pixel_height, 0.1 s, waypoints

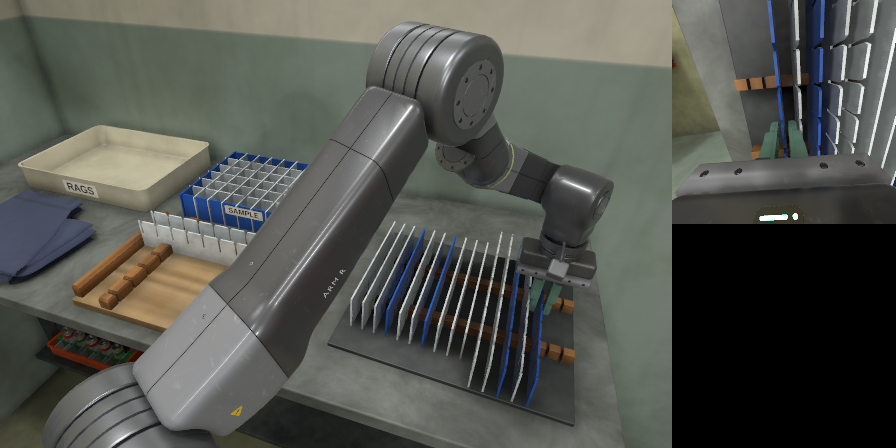R 360 570 582, -1 100 0, -92 -1 39, 12. Base. Camera 630, 0 56 83, 100 0 0

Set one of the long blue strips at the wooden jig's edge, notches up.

R539303061499500500488 B500500500
